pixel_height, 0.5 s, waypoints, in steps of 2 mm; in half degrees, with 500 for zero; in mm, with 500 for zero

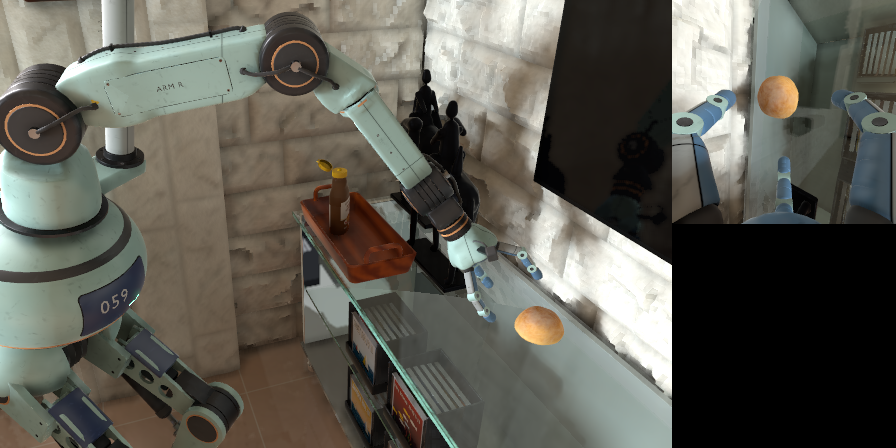R 321 639 931, 62 77 -14, -76 64 13, 117, tips 0 -67 147, 58 33 147, -57 33 147. Camera 1272, 0 47 88, 100 0 0

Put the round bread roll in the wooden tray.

R516291312500502491501t500500500i500500500m500500500
